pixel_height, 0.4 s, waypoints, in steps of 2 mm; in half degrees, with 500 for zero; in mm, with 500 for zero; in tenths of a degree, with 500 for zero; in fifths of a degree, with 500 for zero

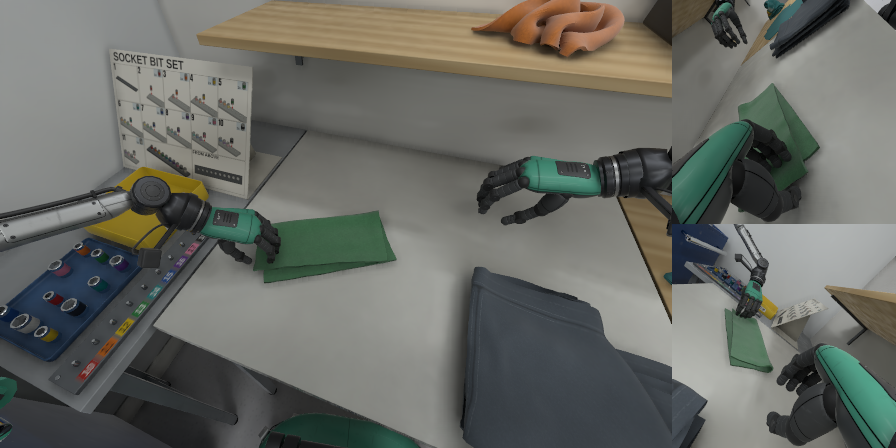R 279 357 328, -37 92 16, -86 -40 30, 34, tips 14 22 124, 21 71 126, 4 71 125, -12 72 122, -27 74 109. L -170 469 312, 13 99 5, -99 13 -8, 32, tips 15 -24 124, 21 -71 125, 4 -71 125, -13 -71 121, -27 -73 109. Base. Head 8 42. Camera 1287, -1 76 65, 100 2 0

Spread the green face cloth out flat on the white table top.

R496212465500500500499t500500500i500500500m500500500r500499500l500500500 L257257409500500500501t500501501i499501500m501501500r500500500l500500499 B500500500 E499500
